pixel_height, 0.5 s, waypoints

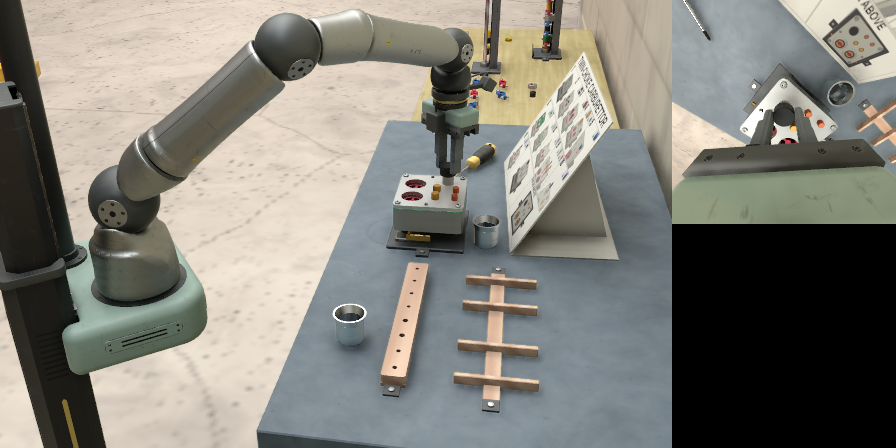R 192 618 1401, 0 100 0, 56 0 -83, 30. Base. Camera 746, -2 47 88, 100 4 0

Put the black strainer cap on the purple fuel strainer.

R447166122500500500494 B500500500
